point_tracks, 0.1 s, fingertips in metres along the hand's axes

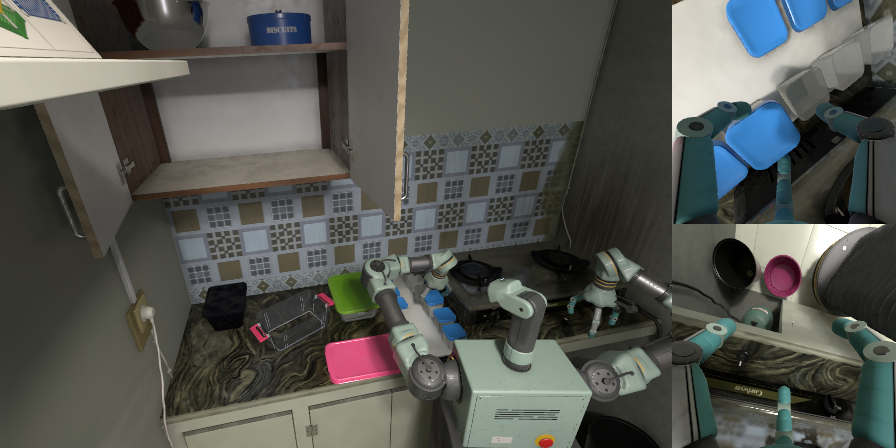R 874 334 1188, 4 90 43, -100 2 6, 118, tips 0 -67 147, 58 34 146, -58 34 146. L 400 284 1463, 1 63 78, -24 -75 61, 83, tips 0 49 147, 43 -24 146, -43 -24 146. Base. Camera 1864, -4 -90 -43
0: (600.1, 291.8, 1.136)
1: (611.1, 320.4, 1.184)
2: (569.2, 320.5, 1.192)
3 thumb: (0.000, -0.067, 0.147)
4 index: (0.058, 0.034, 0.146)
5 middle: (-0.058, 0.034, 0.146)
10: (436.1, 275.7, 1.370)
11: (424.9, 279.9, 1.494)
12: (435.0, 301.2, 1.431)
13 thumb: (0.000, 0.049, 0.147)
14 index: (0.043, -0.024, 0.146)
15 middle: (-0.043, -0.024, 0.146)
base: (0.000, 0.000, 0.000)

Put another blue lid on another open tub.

0: (600.1, 291.8, 1.136)
1: (611.0, 320.4, 1.183)
2: (569.2, 320.5, 1.191)
3 thumb: (0.000, -0.068, 0.146)
4 index: (0.058, 0.033, 0.146)
5 middle: (-0.058, 0.033, 0.146)
10: (435.0, 279.5, 1.367)
11: (425.2, 283.5, 1.489)
12: (433.8, 302.1, 1.438)
14 index: (0.039, -0.023, 0.146)
15 middle: (-0.039, -0.023, 0.146)
